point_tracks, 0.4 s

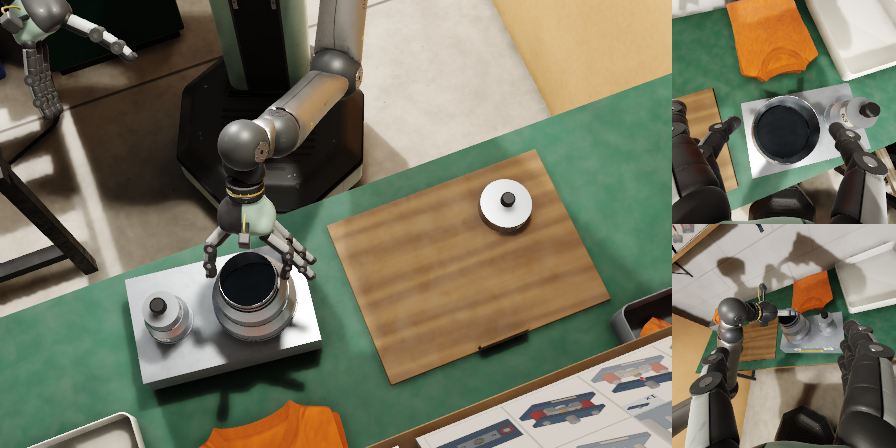R -371 -213 1291, 56 80 24, -83 51 21, 126, tips 0 -75 145, 23 74 147, 0 74 147, -23 74 147. L -143 76 1433, -2 84 55, -100 -3 1, 104, tips 0 63 145, 23 -102 129, 0 -58 147, -23 -101 131. Base. Camera 1642, -1 -33 -94
0: (34.4, 10.9, 1.262)
1: (124.2, 52.5, 1.275)
2: (48.7, 106.5, 1.306)
3: (0.000, -0.075, 0.145)
4: (0.023, 0.074, 0.147)
5: (0.000, 0.074, 0.147)
6: (-0.023, 0.074, 0.147)
10: (245.4, 207.8, 1.367)
11: (211.0, 268.2, 1.433)
12: (285.7, 270.4, 1.432)
13: (0.000, 0.063, 0.145)
14: (0.023, -0.102, 0.129)
15: (0.000, -0.058, 0.147)
16: (-0.023, -0.101, 0.131)
base: (0.000, 0.000, 0.000)

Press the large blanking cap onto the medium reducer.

0: (34.7, 11.0, 1.262)
1: (124.4, 52.6, 1.275)
2: (48.9, 106.5, 1.307)
10: (281.4, 197.9, 1.354)
11: (257.3, 262.1, 1.418)
12: (315.3, 259.1, 1.420)
13: (0.000, 0.051, 0.145)
15: (0.000, -0.040, 0.147)
16: (-0.023, -0.103, 0.129)
